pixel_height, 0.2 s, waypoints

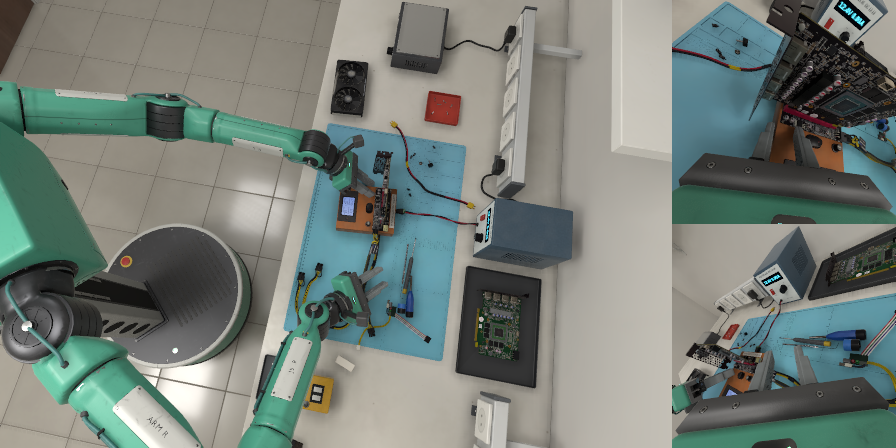R 104 1008 149, 75 41 52, 34 45 -83, 30. L 89 1072 409, 70 67 -25, -6 -30 -95, 28. Camera 1116, 0 96 27, 100 0 0

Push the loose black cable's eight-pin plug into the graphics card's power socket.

R379281104504519503500 L368188037501500501499
